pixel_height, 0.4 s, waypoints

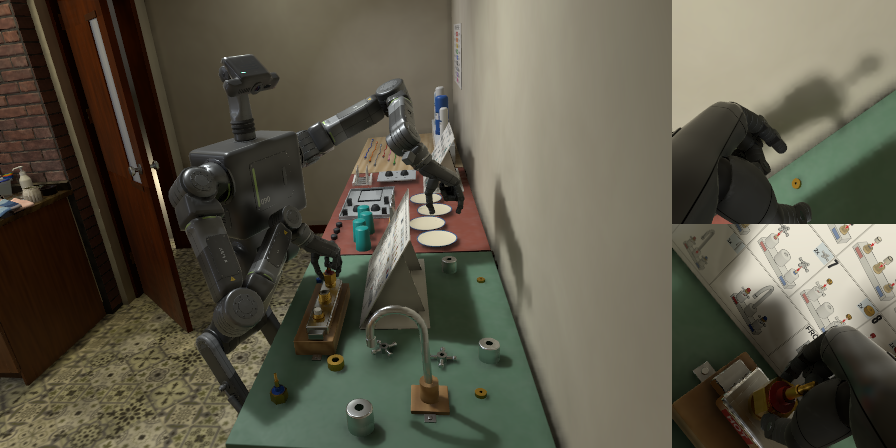R -90 638 1230, 0 100 0, 98 0 20, 17, tips 16 25 124, 15 69 125, 6 45 63, -11 43 56, -22 42 51. L 248 455 1188, 0 100 0, -98 0 20, 35, tips 15 -13 125, 15 -81 126, 6 -43 74, -10 -40 66, -21 -39 59. Base. Camera 747, -4 36 93, 99 11 0

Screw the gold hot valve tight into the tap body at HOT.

R329273110500521500502t500499500i500502500m500500501r501499501l501499500 L444208292500500500501t500500500i500500500m500500500r500500500l500500500 B500500499
